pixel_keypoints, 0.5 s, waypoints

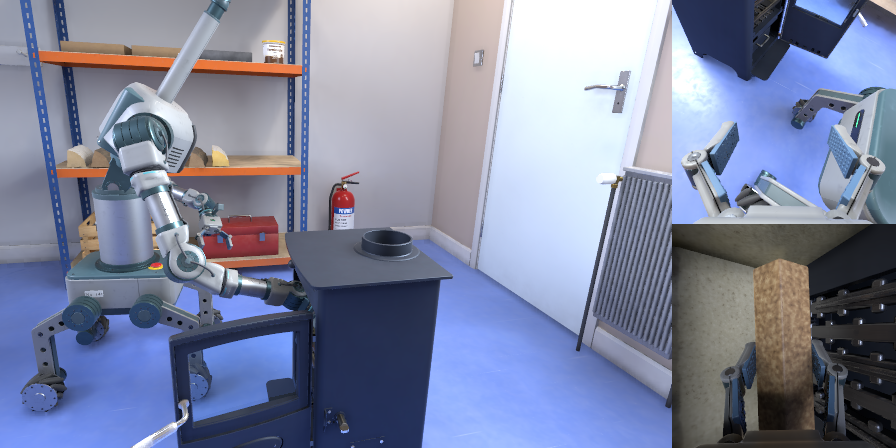R 61 325 1221, 83 55 -5, -55 84 6, 57. L -435 86 1556, 37 77 -53, -77 -7 -64, 96. Base. Camera 946, 3 -96 -28

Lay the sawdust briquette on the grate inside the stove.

R491644506530669509516696505 L374496500 B500500500
